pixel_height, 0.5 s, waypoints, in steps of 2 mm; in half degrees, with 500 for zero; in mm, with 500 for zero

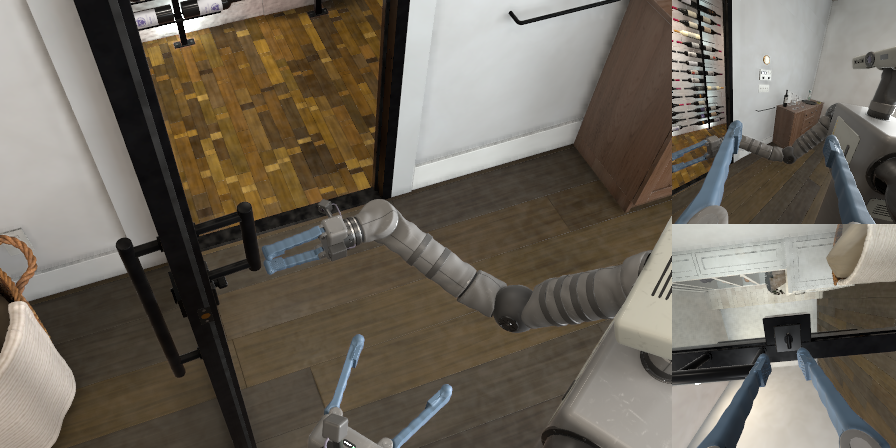R -138 1218 799, -92 0 -38, -3 100 6, 42. L 85 917 416, 53 7 85, 85 2 -53, 124. Camera 2224, 0 81 59, 100 0 0

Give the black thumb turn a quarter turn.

R222278498493501497500
